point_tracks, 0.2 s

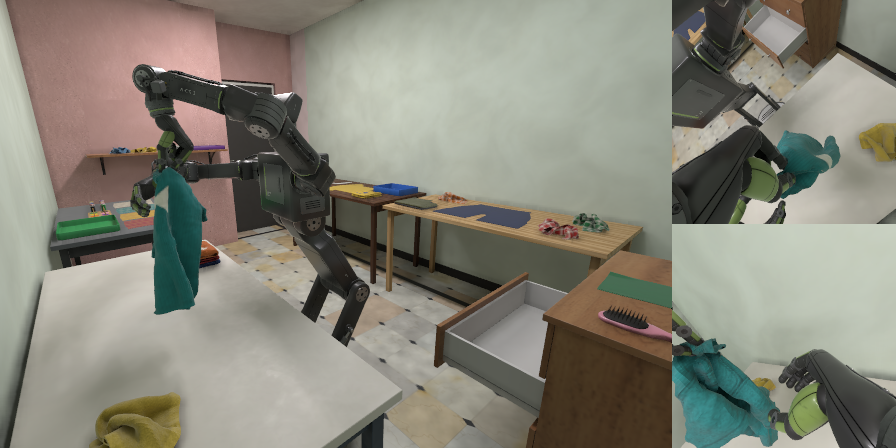R -520 -55 951, 59 69 -41, -70 19 -69, 39, tips 15 20 124, 21 74 126, 3 74 125, -12 75 122, -27 77 109. L -440 -141 852, -36 93 -3, -78 -32 -55, 0, tips 16 -37 124, 17 -52 126, 6 -45 62, -10 -43 56, -22 -42 51. Base. Camera 1370, -2 -96 -27
0: (141.7, 178.0, 1.000)
1: (167.0, 202.7, 0.971)
2: (145.1, 205.8, 0.930)
3: (0.015, 0.020, 0.124)
4: (0.021, 0.074, 0.126)
5: (0.003, 0.074, 0.125)
6: (-0.012, 0.075, 0.122)
7: (-0.027, 0.077, 0.109)
10: (183.5, 126.4, 0.856)
11: (162.1, 167.3, 0.847)
12: (170.2, 170.4, 0.858)
13: (0.016, -0.037, 0.124)
14: (0.017, -0.052, 0.126)
15: (0.006, -0.045, 0.062)
16: (-0.010, -0.043, 0.056)
17: (-0.022, -0.042, 0.051)
base: (0.000, 0.000, 0.000)

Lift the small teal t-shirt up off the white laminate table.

0: (141.7, 178.2, 1.000)
1: (166.9, 202.9, 0.971)
2: (145.1, 206.0, 0.930)
5: (0.004, 0.074, 0.125)
6: (-0.012, 0.074, 0.122)
7: (-0.027, 0.075, 0.109)
10: (183.6, 126.3, 0.856)
11: (162.2, 167.2, 0.847)
12: (170.3, 170.3, 0.858)
13: (0.021, -0.076, 0.103)
14: (0.025, -0.014, 0.101)
16: (-0.010, -0.043, 0.055)
